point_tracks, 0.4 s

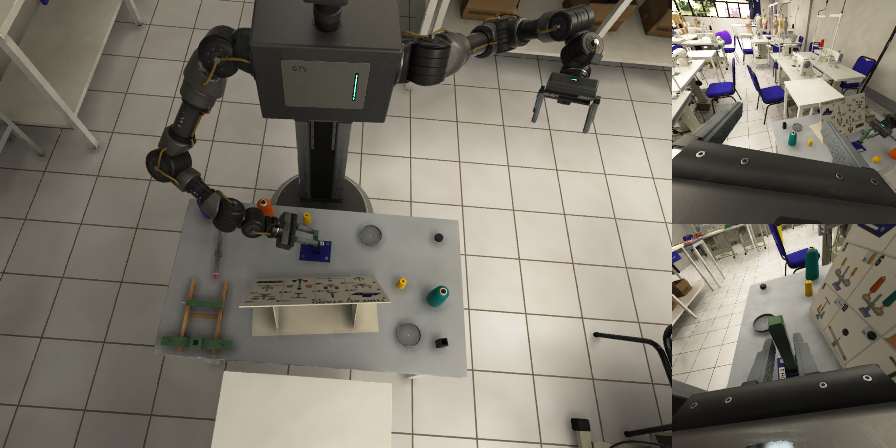R -72 44 1344, 89 23 39, -7 92 -40, 26. L 565 -256 1024, -35 92 -16, -91 -29 28, 110. Base. Camera 1388, 5 -40 -92
0: (278.8, 228.1, 1.297)
1: (313.7, 229.9, 1.353)
2: (312.5, 243.0, 1.335)
10: (571.7, 79.7, 1.043)
11: (532.5, 115.5, 1.043)
12: (587.7, 127.0, 1.006)
base: (0.000, 0.000, 0.000)

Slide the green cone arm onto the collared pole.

0: (274.9, 227.1, 1.292)
1: (310.3, 228.0, 1.349)
2: (308.8, 243.2, 1.328)
10: (569.0, 83.7, 1.044)
11: (531.6, 120.1, 1.043)
12: (582.4, 131.0, 1.009)
